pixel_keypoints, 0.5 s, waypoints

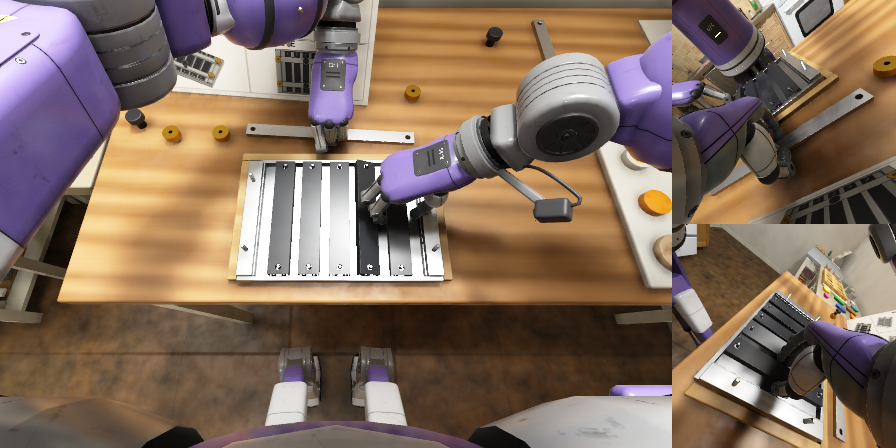R 92 -16 442, 0 36 93, -100 -1 1, 33, tips 14 23 125, 24 71 126, 7 72 125, -10 43 56. L -18 -151 529, 0 36 93, 6 -93 36, 8, tips 17 -30 106, 18 -63 108, 6 -44 66, -10 -40 60. Base. Head 0 69. Camera 435, 0 -36 -93

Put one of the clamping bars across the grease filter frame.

R585414491583481493543480493t500500500i500501500m500502500r500500500 L486290506490363502488378508t501488495i502513494m500499496r500498495 B500500500
